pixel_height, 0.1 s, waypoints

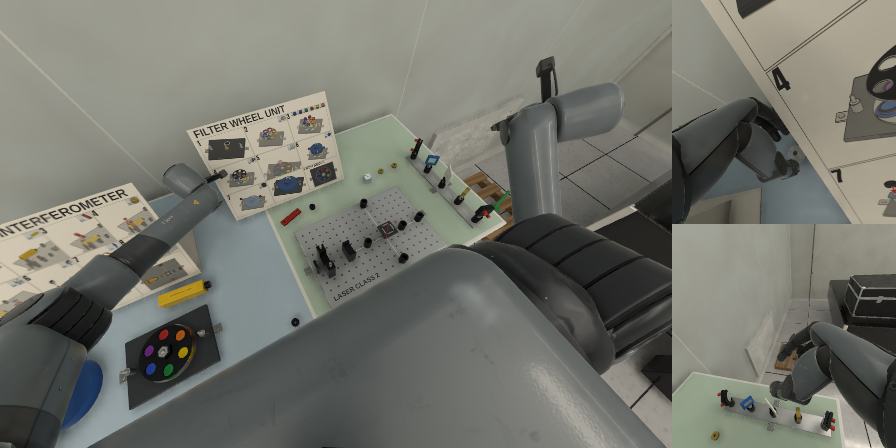R 414 353 481, -26 77 59, 92 1 39, 19, tips 17 22 123, 26 71 125, 6 44 75, -13 40 66. L -434 622 455, -1 100 0, 66 0 -75, 41, tips 17 -18 124, 26 -76 125, 6 -75 124, -13 -40 67. Base. Head -28 60. Camera 672, 0 87 49, 100 0 0

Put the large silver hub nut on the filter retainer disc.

R506123319500499499501t500499500i500500500m500500500r500500500 L213203015500500500501t500500500i500500500m500500500r500500500 E501500
